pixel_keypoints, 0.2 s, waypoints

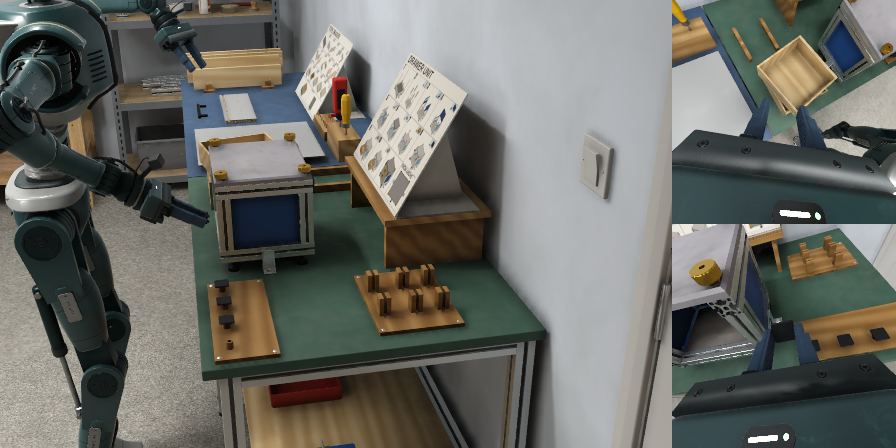R -284 -12 1670, 86 38 34, 19 38 -90, 29. L -383 -435 2198, 57 82 3, -48 37 -80, 38. Base. Camera 1641, -2 -91 -41

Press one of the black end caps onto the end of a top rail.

R305457515362472502362477518 L335209500 B500500500
